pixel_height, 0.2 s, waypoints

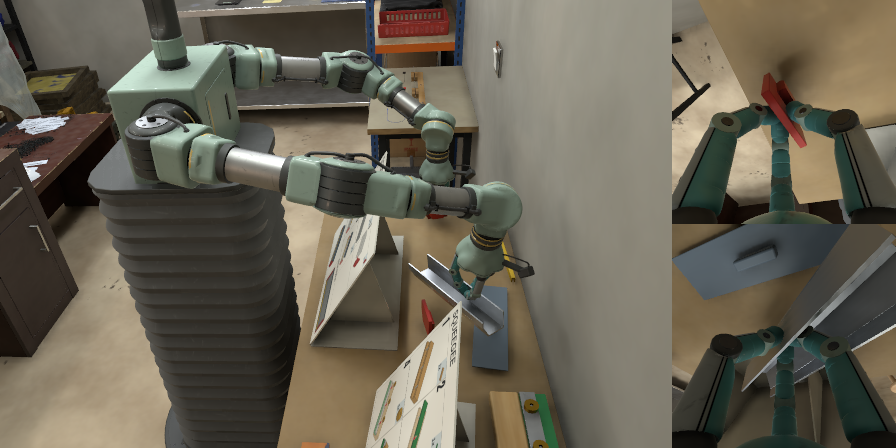R 219 776 863, -11 98 18, -88 -2 -47, 0, tips 0 -9 146, 5 4 146, -5 4 145. L 219 856 1310, 0 100 0, 15 0 -99, 4, tips 0 10 146, 5 -8 144, -5 -8 143. Base. Camera 909, -4 56 82, 100 7 0

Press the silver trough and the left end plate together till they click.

R462272126500526500528t500523484i473483475m527483476 L435205054500500500515t500475484i477518479m521517481 B500500500
